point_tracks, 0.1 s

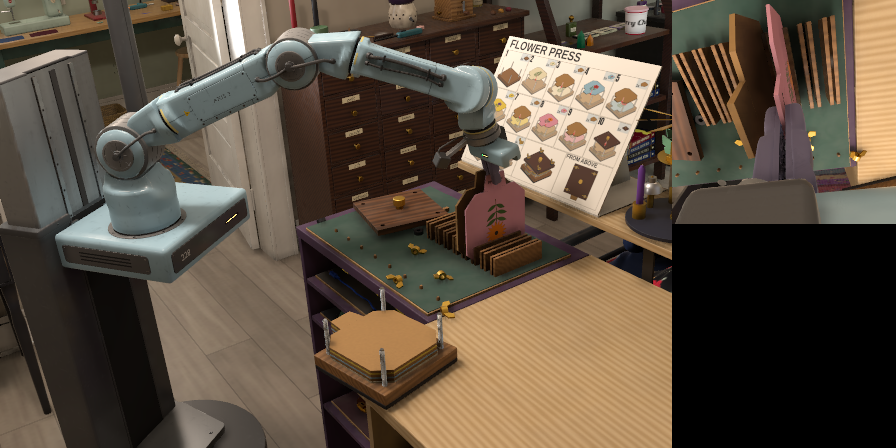R 307 -92 1552, 33 79 51, 49 32 -81, 2. Base. Camera 788, -10 -90 -42
0: (478.0, 122.8, 1.490)
1: (488.8, 174.1, 1.561)
2: (496.0, 177.1, 1.543)
base: (0.000, 0.000, 0.000)

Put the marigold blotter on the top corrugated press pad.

0: (478.0, 121.0, 1.489)
1: (489.0, 172.6, 1.558)
2: (495.7, 175.3, 1.542)
